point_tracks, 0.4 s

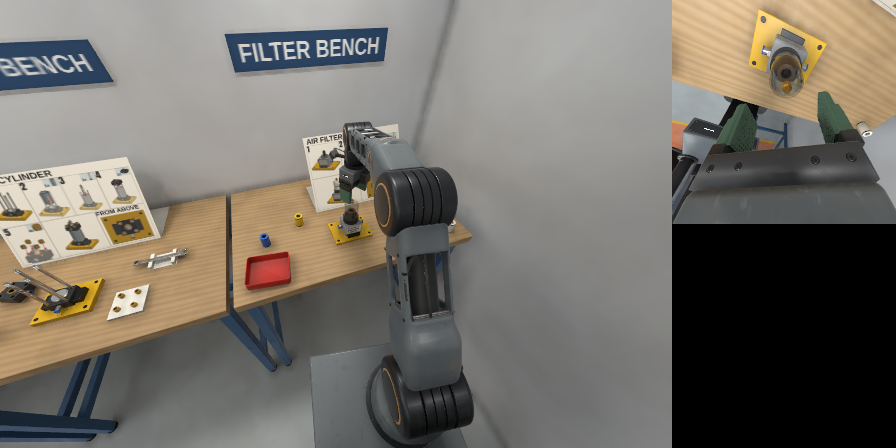R 59 -106 738, 0 69 72, 62 -56 54, 76. Camera 659, 0 -69 -72
0: (355.0, 158.0, 0.652)
1: (344.0, 198.2, 0.712)
2: (360.9, 184.0, 0.764)

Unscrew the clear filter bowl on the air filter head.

0: (352.7, 170.2, 0.687)
1: (341.7, 207.2, 0.748)
2: (358.8, 193.6, 0.799)
